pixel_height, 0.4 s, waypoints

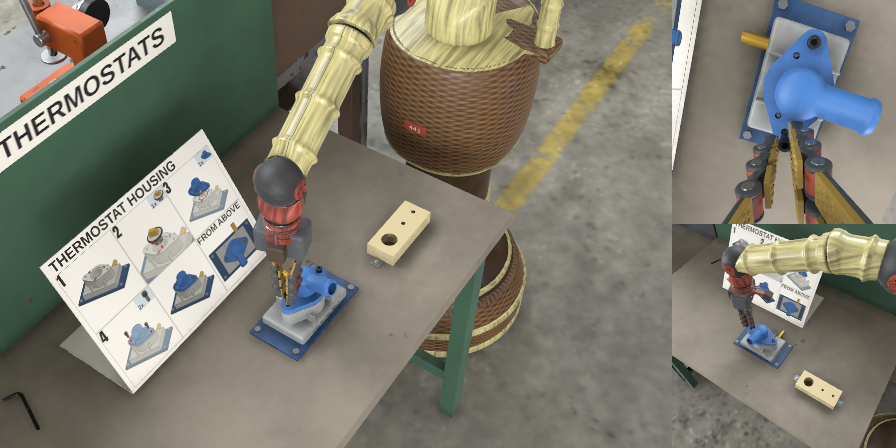R -103 1281 1011, -1 100 0, 96 1 -26, 10. Camera 1405, -1 74 67, 100 1 0

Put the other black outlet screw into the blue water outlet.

R286291116500500500490
